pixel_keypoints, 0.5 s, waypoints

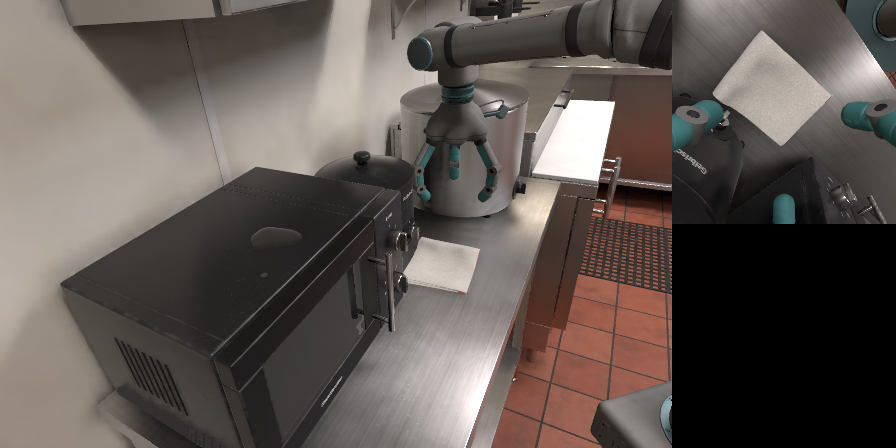R 248 -79 911, 10 86 50, -23 51 -83, 112, tips 0 -68 179, 56 32 179, -56 32 179. Camera 633, -10 -86 -51

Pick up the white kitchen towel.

R604468599607515583598560606t500504500i499499500m501500500
